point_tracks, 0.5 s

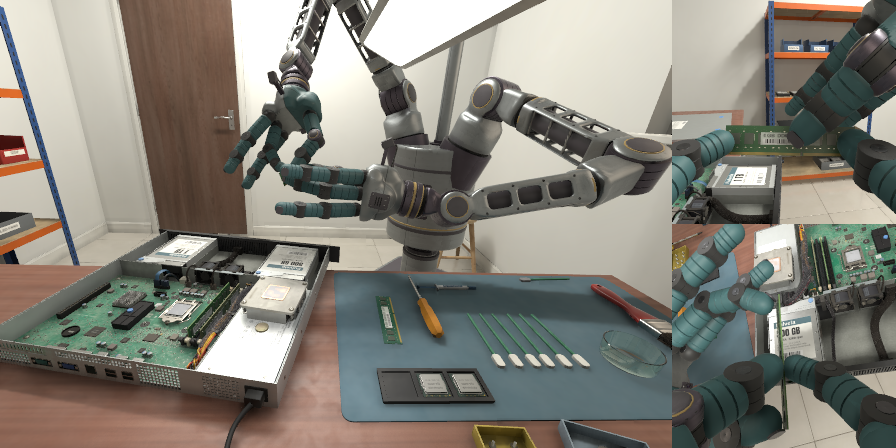R -109 -142 720, 2 90 -44, -95 16 27, 0, tips 0 -15 231, 37 144 221, 0 11 234, -37 144 222. L -78 -114 696, -97 -23 5, 13 -35 93, 97, tips 0 65 232, 37 -145 221, 0 -60 235, -37 -145 221. Camera 358, 4 -93 -36
0: (291.7, 126.1, 0.773)
1: (293.4, 162.9, 0.718)
2: (285.9, 164.7, 0.723)
3: (0.000, -0.015, 0.231)
4: (0.037, 0.144, 0.221)
5: (0.000, 0.011, 0.234)
6: (-0.037, 0.144, 0.222)
10: (351.8, 185.6, 0.689)
11: (306.9, 169.3, 0.750)
12: (294.9, 179.2, 0.641)
13: (0.000, 0.065, 0.232)
14: (0.037, -0.145, 0.221)
15: (0.000, -0.060, 0.235)
16: (-0.037, -0.145, 0.221)

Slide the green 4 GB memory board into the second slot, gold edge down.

0: (291.9, 125.5, 0.774)
1: (293.5, 162.3, 0.718)
2: (286.0, 164.0, 0.724)
3: (0.000, 0.000, 0.225)
4: (0.037, 0.125, 0.232)
5: (0.000, -0.011, 0.223)
6: (-0.037, 0.126, 0.231)
10: (351.9, 185.7, 0.689)
11: (306.2, 170.1, 0.742)
12: (296.0, 178.5, 0.649)
13: (0.000, 0.064, 0.232)
15: (0.000, -0.056, 0.235)
